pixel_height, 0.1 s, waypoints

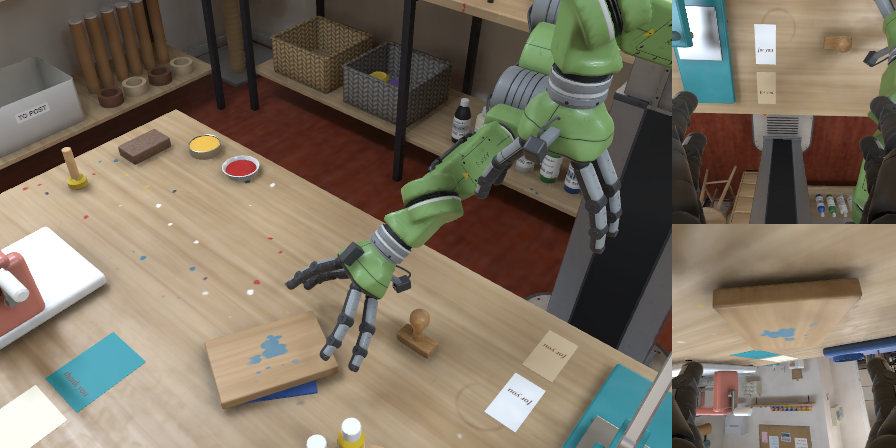R -34 734 625, -67 67 -31, 36 -7 -93, 126, tips 19 -90 136, 18 99 131, -18 78 144, -18 -78 144. L 246 471 574, 0 100 0, -75 0 66, 126, tips 18 74 147, 18 -74 147, -18 -74 147, -18 74 147. Camera 793, 0 65 76, 100 1 0

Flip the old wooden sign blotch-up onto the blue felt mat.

R328287119501500500500t499508506i500494504m500501499r500499499 L544206322500500500500
